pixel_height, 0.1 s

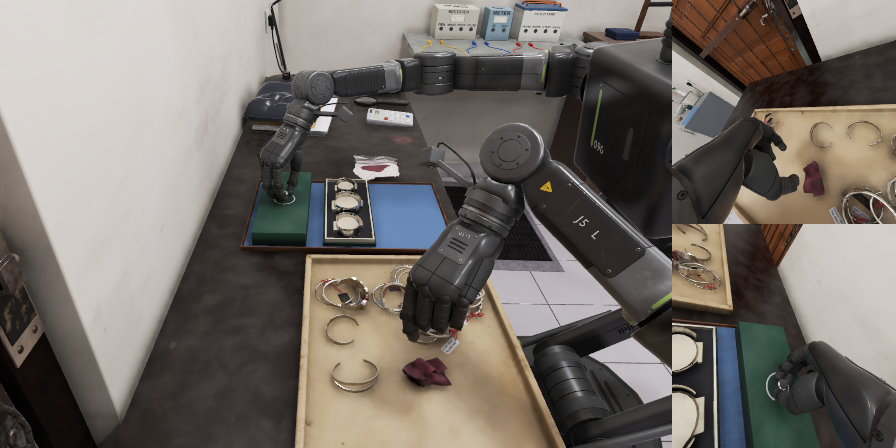R -95 489 851, 0 100 1, -64 1 -77, 10, tips 15 35 124, 24 59 125, 6 61 125, -10 40 65, -21 39 59. L 126 423 420, 0 100 0, 72 0 69, 25, tips 15 -19 125, 15 -75 126, 6 -44 74, -10 -40 66, -22 -39 60. Base. Camera 543, 1 55 83, 100 -2 0

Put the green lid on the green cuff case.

R284191054500500500490t501514495i499494498m500492497r500500497l501500498 L427320120500500500499t500500500i500500500m500500500r500500500l500500500 B500500500
